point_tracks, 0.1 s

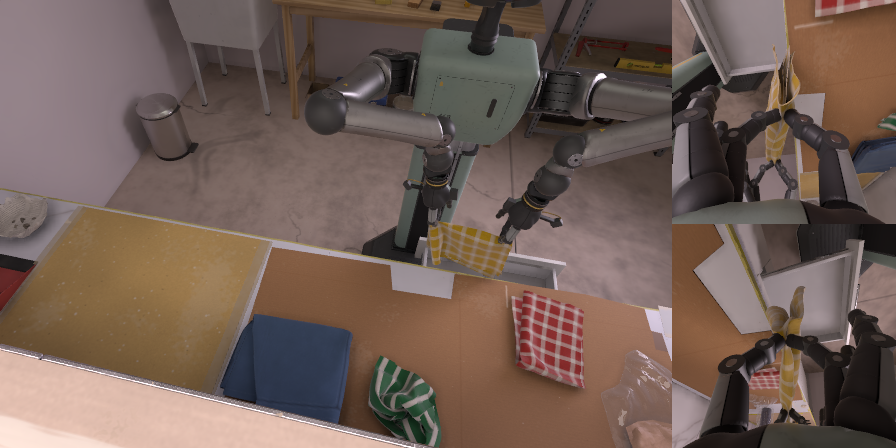R 293 -10 1233, 14 69 71, 40 -69 60, 0, tips 0 -8 143, 23 77 145, 0 9 142, -23 78 145. L 464 35 1162, -18 59 78, -39 69 -61, 0, tips 0 9 144, 23 -77 145, 0 -9 146, -23 -77 145. Base. Camera 1979, 1 -61 -79
0: (435.5, 189.1, 1.148)
1: (433.5, 222.0, 1.227)
2: (435.2, 217.3, 1.239)
3: (0.000, -0.008, 0.143)
4: (0.023, 0.077, 0.145)
5: (0.000, 0.009, 0.142)
6: (-0.023, 0.078, 0.145)
10: (525.3, 208.9, 1.068)
11: (501.7, 238.4, 1.155)
12: (502.8, 233.2, 1.168)
13: (0.000, 0.009, 0.144)
14: (0.023, -0.077, 0.145)
15: (0.000, -0.009, 0.146)
16: (-0.023, -0.077, 0.145)
base: (0.000, 0.000, 0.000)

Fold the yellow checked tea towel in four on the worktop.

0: (433.6, 195.2, 1.154)
1: (431.9, 227.5, 1.233)
2: (433.4, 222.7, 1.245)
3: (0.000, 0.012, 0.132)
4: (0.023, 0.078, 0.145)
5: (0.000, -0.015, 0.130)
6: (-0.023, 0.078, 0.144)
10: (521.4, 215.9, 1.093)
11: (498.7, 244.0, 1.182)
12: (499.7, 238.9, 1.194)
13: (0.000, -0.005, 0.138)
15: (0.000, 0.011, 0.136)
16: (-0.023, -0.076, 0.146)
